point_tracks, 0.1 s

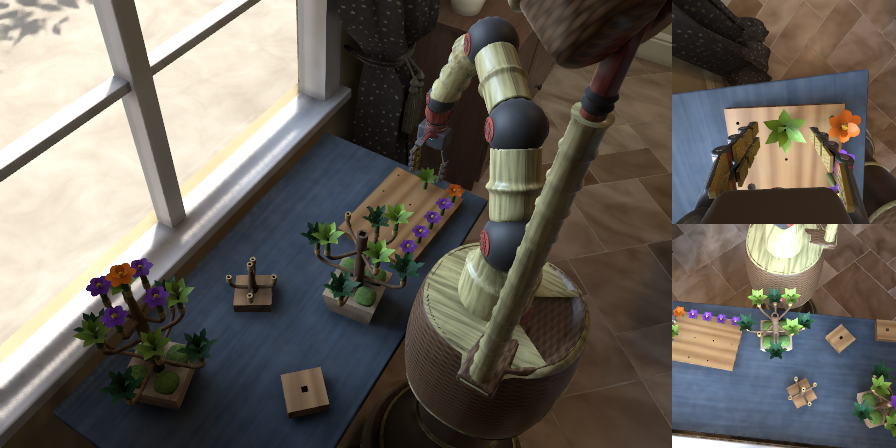R 287 -165 1880, -3 67 74, 81 45 -38, 80. Base. Camera 1390, 3 -66 -75
0: (432.1, 140.9, 1.791)
1: (412.7, 163.7, 1.898)
2: (440.3, 177.1, 1.861)
base: (0.000, 0.000, 0.000)

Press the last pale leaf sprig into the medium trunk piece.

0: (431.5, 143.3, 1.797)
1: (412.3, 165.8, 1.906)
2: (439.7, 179.1, 1.868)
